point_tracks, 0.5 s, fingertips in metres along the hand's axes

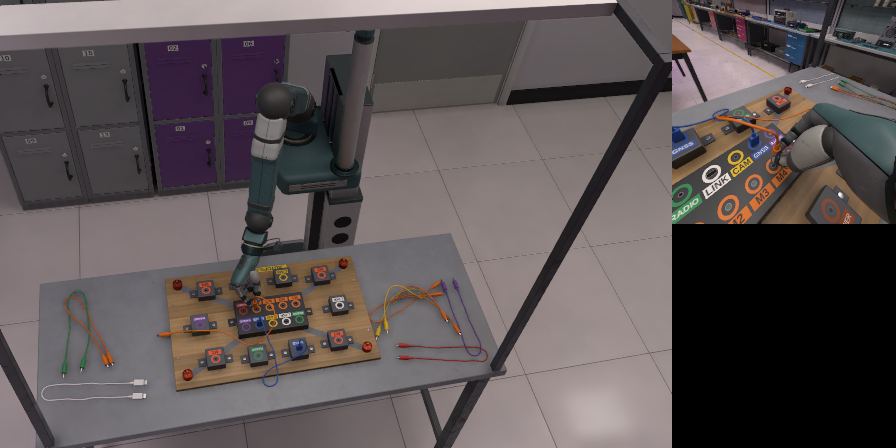R -235 219 2084, 30 84 44, -79 48 -38, 0, tips 14 39 125, 15 60 127, 6 44 64. Base. Camera 1846, 10 -63 -77
0: (237.9, 265.0, 2.031)
1: (256.0, 297.3, 2.088)
2: (250.2, 301.0, 2.080)
3 thumb: (0.014, 0.039, 0.125)
4 index: (0.015, 0.060, 0.127)
5 middle: (0.006, 0.044, 0.064)
base: (0.000, 0.000, 0.000)

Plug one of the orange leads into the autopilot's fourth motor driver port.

0: (240.4, 265.0, 2.044)
1: (257.2, 298.0, 2.099)
2: (251.6, 301.6, 2.090)
3 thumb: (0.016, 0.046, 0.123)
4 index: (0.017, 0.051, 0.124)
5 middle: (0.006, 0.044, 0.066)
